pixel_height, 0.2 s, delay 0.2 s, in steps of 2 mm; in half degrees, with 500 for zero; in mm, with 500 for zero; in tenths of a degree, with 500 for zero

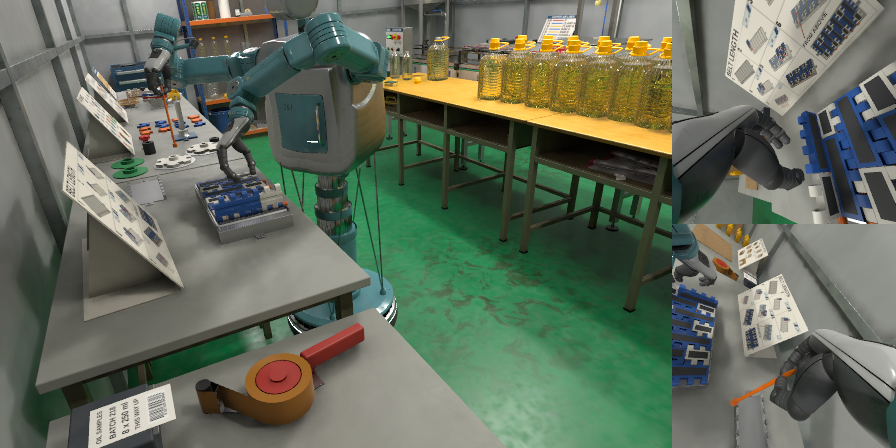R -539 207 1390, -5 100 -7, -26 -8 -96, 0, tips 18 36 106, 19 53 108, 7 45 62. L -268 371 1110, 34 90 -27, 58 2 81, 44, tips 15 -18 124, 21 -75 125, 4 -78 125. Base. Camera 1365, -3 43 90, 100 8 0

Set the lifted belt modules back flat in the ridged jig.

R161096579500500500501t500503499i500497498m500500500 L242172498504469513493t500495500i500504500m500506499 B500500500
